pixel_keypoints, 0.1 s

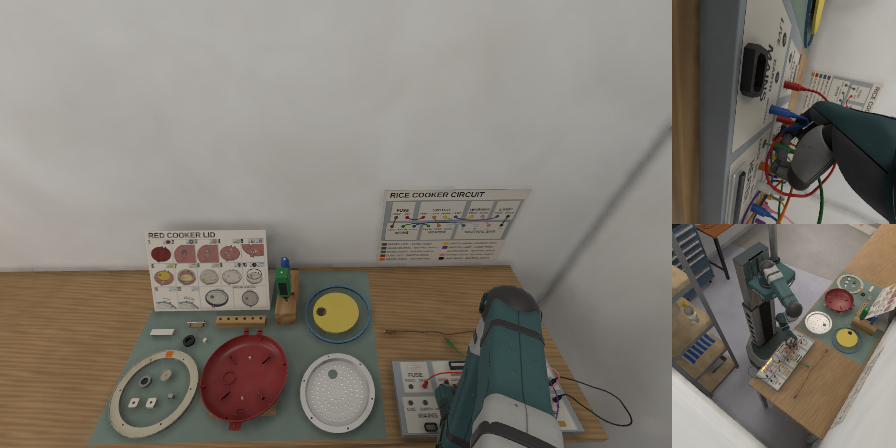R 354 488 875, 76 21 62, -39 -61 68, 0, tips 18 35 107, 18 56 109, 7 45 62. Base. Camera 998, 0 -75 -66

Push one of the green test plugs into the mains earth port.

R600766504625760506622753500t503522486i504480484m500500500 B500500500
